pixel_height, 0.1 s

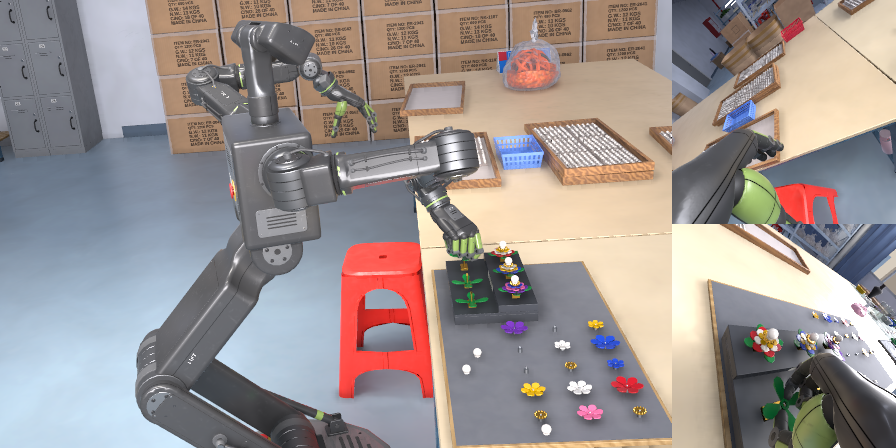R 230 761 1715, 0 100 0, 68 0 -74, 5, tips 18 31 107, 18 59 109, 7 44 69, -10 41 61, -22 40 55. L 1 561 2231, 0 100 0, -98 0 -21, 96, tips 15 12 123, 21 -106 124, 4 -106 125, -13 -107 122, -28 -104 102. Base. Camera 815, -3 35 94, 100 9 0

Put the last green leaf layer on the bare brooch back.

R463263045500500500495t500503498i501495498m500500500r500500500l500500500 L353130253500500500500 B500500500
